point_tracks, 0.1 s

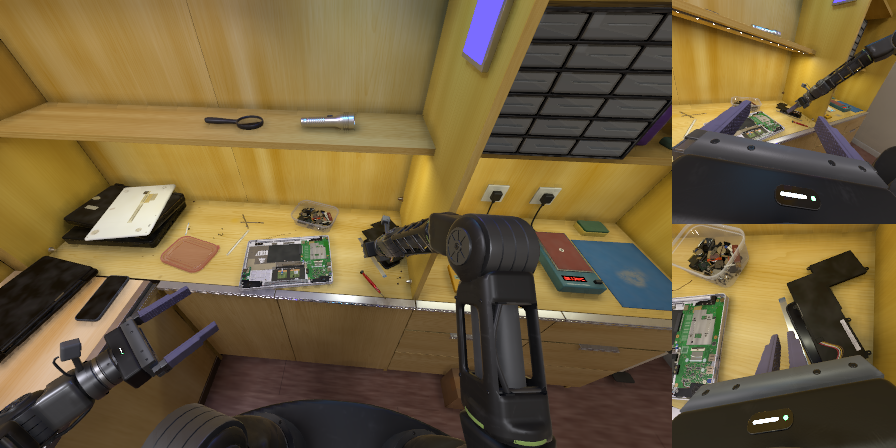R 122 99 948, -19 19 96, 96 -18 23, 14. L -298 184 546, 67 -47 58, 74 48 -47, 110. Camera 780, 0 -72 -70
0: (379.4, 246.3, 0.832)
1: (363.5, 250.5, 0.944)
2: (372.1, 248.7, 0.952)
10: (132.7, 351.5, 0.477)
11: (211.5, 329.6, 0.516)
12: (181.9, 290.6, 0.577)

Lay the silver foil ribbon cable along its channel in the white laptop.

0: (379.1, 248.3, 0.847)
1: (363.5, 252.3, 0.959)
2: (371.9, 250.4, 0.966)
10: (132.8, 351.4, 0.477)
11: (211.6, 329.6, 0.516)
12: (182.0, 290.6, 0.577)
